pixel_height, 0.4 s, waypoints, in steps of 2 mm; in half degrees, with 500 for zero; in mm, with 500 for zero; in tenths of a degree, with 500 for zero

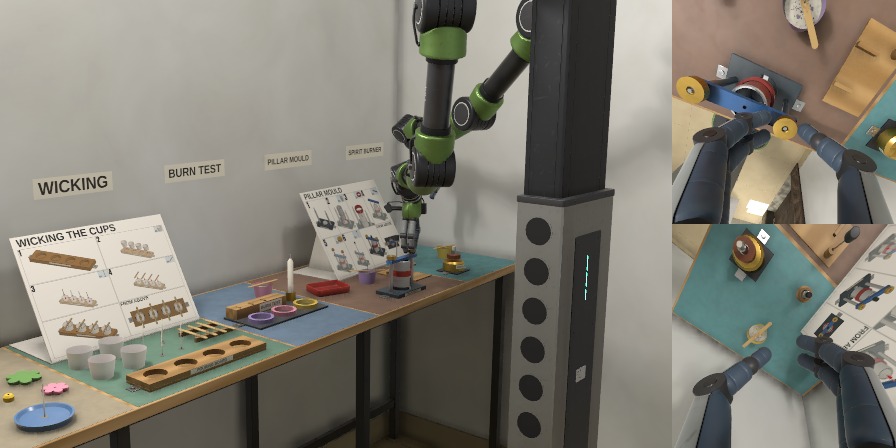R 305 395 2620, 0 100 0, -100 0 -8, 27, tips 0 -23 146, 12 22 146, -12 22 147. L 226 498 2265, 0 100 -2, 37 2 93, 29, tips 0 24 146, 12 -23 147, -12 -22 147. Base. Camera 1426, 0 19 98, 100 0 0

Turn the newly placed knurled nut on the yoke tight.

R424194515500500500501t500500500i500500500m500500500 L411246463503478499499t500500500i500501500m500500500 B500500500
